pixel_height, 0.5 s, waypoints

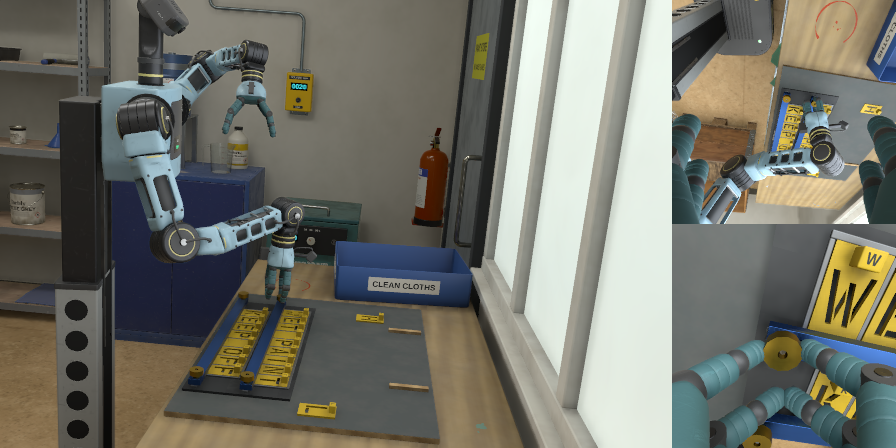R -113 599 1676, -8 100 -3, 18 -1 -98, 20, tips 18 -19 131, 19 17 131, -19 6 127, -19 -6 127. L -228 208 1929, 3 94 -34, 100 1 10, 112, tips 19 66 131, 19 -66 131, -19 -66 131, -19 66 131. Base. Camera 652, 2 23 97, 100 -7 0

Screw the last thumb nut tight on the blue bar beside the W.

R275293052499589500484t501512496i499482492m500495497r500505497 L248129444 B500500500
